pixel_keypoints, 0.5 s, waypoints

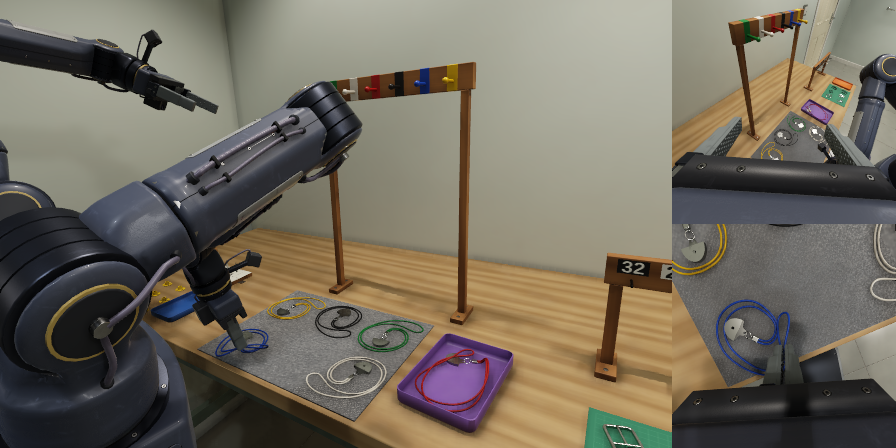R -188 228 757, 26 88 40, 58 19 -79, 2. L -288 -252 835, 91 42 3, -8 24 -97, 110. Base. Camera 444, -7 -96 -26

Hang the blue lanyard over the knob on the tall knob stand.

R368441444396519468404522467 L314287500
